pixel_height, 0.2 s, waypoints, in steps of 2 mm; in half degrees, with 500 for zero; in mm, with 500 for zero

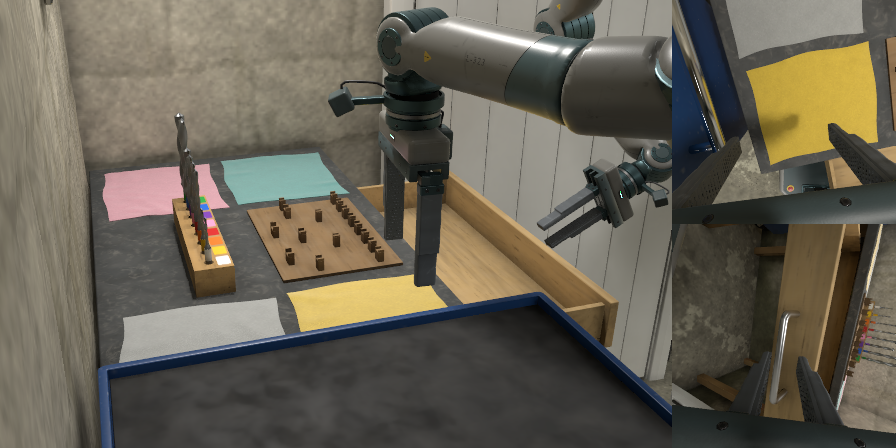R 411 635 1361, -84 47 -26, -45 -88 -14, 35. L 87 427 862, 0 100 0, -22 0 98, 118. Camera 1378, 0 41 91, 100 1 0

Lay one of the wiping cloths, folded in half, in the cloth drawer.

R563213396500501501505 L408257471500516500496
